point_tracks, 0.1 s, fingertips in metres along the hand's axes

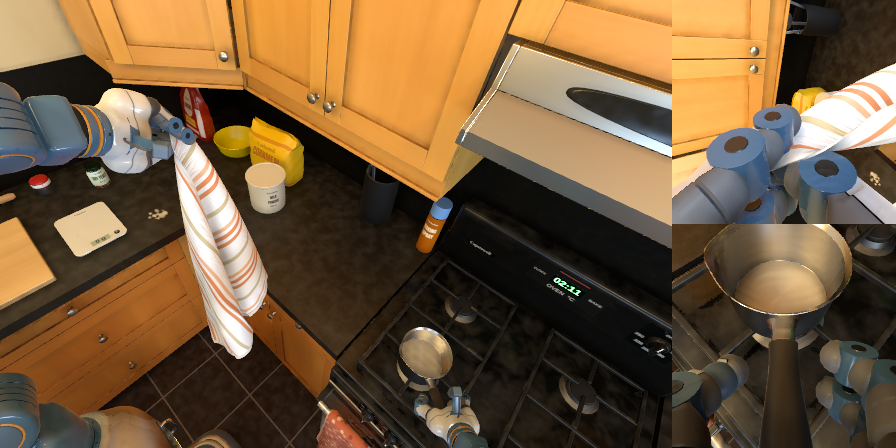R 249 429 780, -5 -5 100, 100 6 5, 48, tips 0 -36 116, 16 34 117, -15 35 117. L -252 -140 501, 36 -24 90, -21 92 32, 0, tips 0 -3 112, 24 2 114, -24 3 113. Camera 1870, 8 -67 -74
0: (460.1, 436.0, 0.660)
1: (424.6, 400.4, 0.778)
2: (452.2, 401.2, 0.782)
3 thumb: (0.000, -0.036, 0.116)
4 index: (0.016, 0.034, 0.117)
5 middle: (-0.015, 0.035, 0.117)
10: (92.3, 130.7, 0.392)
11: (172.1, 139.0, 0.504)
12: (172.8, 125.9, 0.498)
13 thumb: (0.000, -0.003, 0.112)
14 index: (0.024, 0.002, 0.114)
15 middle: (-0.024, 0.003, 0.113)

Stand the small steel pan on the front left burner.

0: (464.7, 440.7, 0.623)
1: (426.7, 402.3, 0.741)
2: (455.5, 403.1, 0.744)
5 middle: (-0.015, 0.035, 0.118)
10: (94.2, 125.5, 0.395)
11: (169.5, 132.1, 0.508)
12: (169.6, 118.9, 0.501)
13 thumb: (0.000, -0.014, 0.102)
14 index: (0.016, 0.011, 0.108)
15 middle: (-0.016, 0.011, 0.108)
